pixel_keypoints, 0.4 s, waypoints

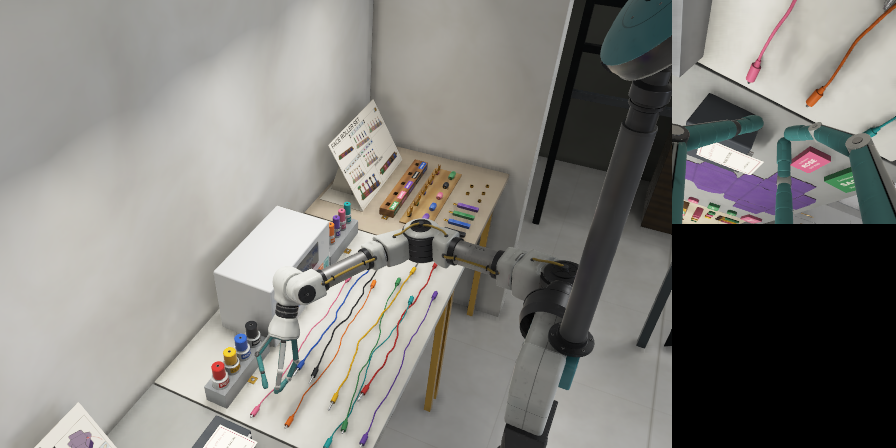R -159 437 1671, -14 98 15, 91 19 -38, 17, tips 0 -31 200, 6 4 200, -6 4 200. Base. Camera 2341, 0 -79 -62

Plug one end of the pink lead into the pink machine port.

R432698536419756536433763535t500500500i499500500m501500500
